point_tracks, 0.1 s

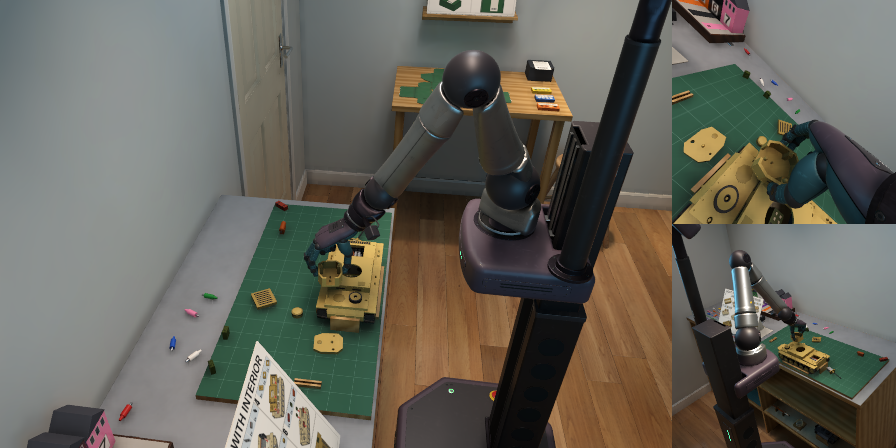R -14 109 1343, -1 82 57, -100 1 -3, 53, tips 15 13 124, 24 81 125, 6 82 125, -10 43 56, -22 42 51. Base. Camera 1010, 0 -82 -58
0: (329.6, 227.6, 1.274)
1: (344.5, 268.0, 1.344)
2: (314.1, 268.4, 1.342)
3: (0.015, 0.013, 0.124)
4: (0.024, 0.081, 0.125)
5: (0.006, 0.082, 0.125)
6: (-0.010, 0.043, 0.056)
7: (-0.022, 0.042, 0.051)
base: (0.000, 0.000, 0.000)

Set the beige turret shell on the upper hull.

0: (346.6, 217.2, 1.311)
1: (357.4, 258.0, 1.377)
2: (333.8, 256.4, 1.382)
3: (0.015, 0.029, 0.122)
4: (0.023, 0.072, 0.124)
5: (0.006, 0.074, 0.124)
7: (-0.021, 0.041, 0.051)
